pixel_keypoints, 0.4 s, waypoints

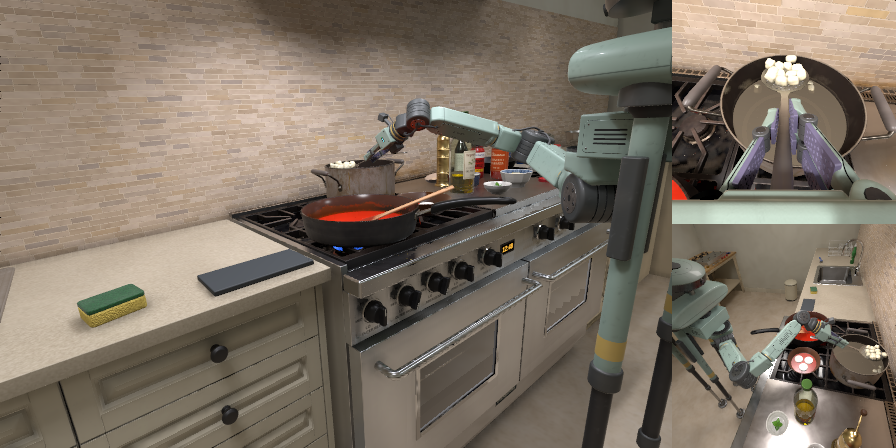R 119 -235 1275, -49 33 81, 76 -30 58, 13. Base. Camera 1224, -6 -96 -27

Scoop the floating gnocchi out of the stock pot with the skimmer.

R557357491533384494537383489 B500500500
